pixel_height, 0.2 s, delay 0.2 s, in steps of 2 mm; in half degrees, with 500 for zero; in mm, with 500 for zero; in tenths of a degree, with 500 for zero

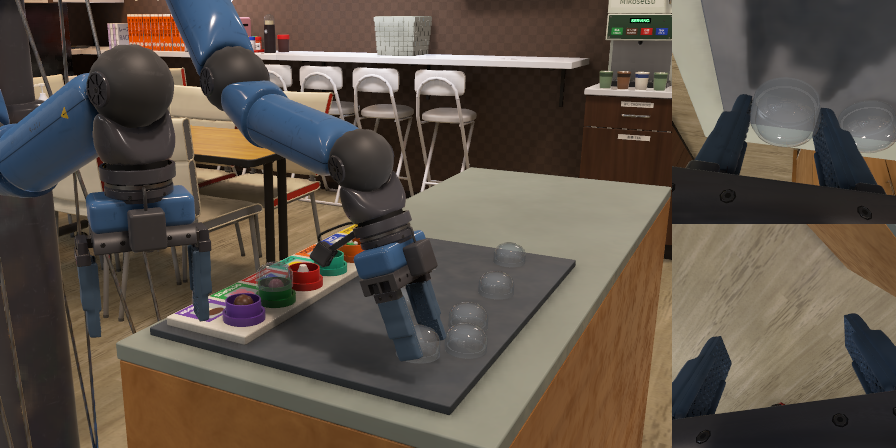R -188 287 701, 0 100 0, 93 0 38, 94. L 98 375 826, 31 93 -21, 55 1 84, 52. Base. Camera 1226, 0 27 96, 100 1 0

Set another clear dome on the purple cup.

R147311470500500500500 L363299444500500500498 B500500500
